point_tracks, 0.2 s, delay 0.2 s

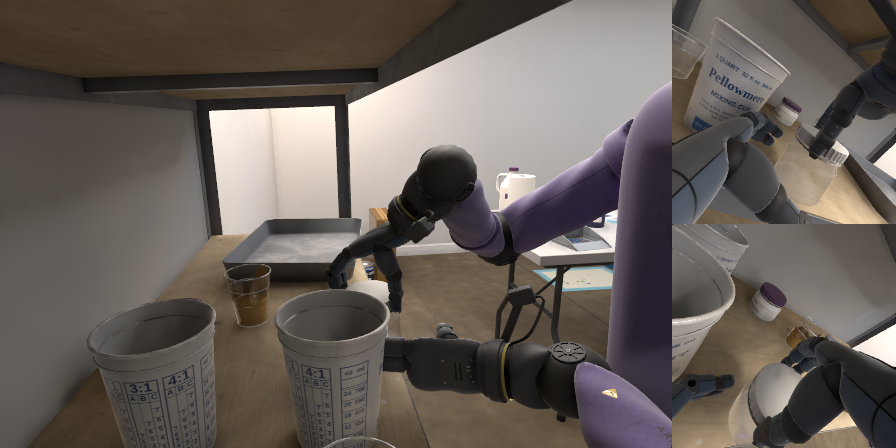R 46 103 570, 3 96 27, -88 -10 47, 69, tips 18 -1 106, 26 84 107, 7 84 107. L 91 152 541, -29 2 96, 95 -11 29, 83, tips 17 19 100, 26 -100 102, 7 -100 102. Camera 339, -4 -97 -25
0: (366.6, 213.4, 0.538)
1: (397.2, 301.7, 0.549)
2: (339.8, 290.1, 0.590)
3: (0.018, -0.001, 0.106)
4: (0.026, 0.084, 0.107)
5: (0.007, 0.084, 0.107)
10: (453.5, 364.7, 0.426)
11: (436.0, 329.1, 0.556)
12: (367.0, 343.6, 0.526)
13: (0.017, 0.019, 0.100)
14: (0.026, -0.100, 0.102)
15: (0.007, -0.100, 0.102)

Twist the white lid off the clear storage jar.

0: (379.1, 223.6, 0.534)
1: (405.2, 311.3, 0.548)
2: (356.2, 301.4, 0.582)
3: (0.018, 0.030, 0.104)
4: (0.026, 0.060, 0.105)
5: (0.007, 0.071, 0.107)
10: (407.2, 359.3, 0.458)
11: (414.2, 327.6, 0.585)
12: (344.7, 335.8, 0.569)
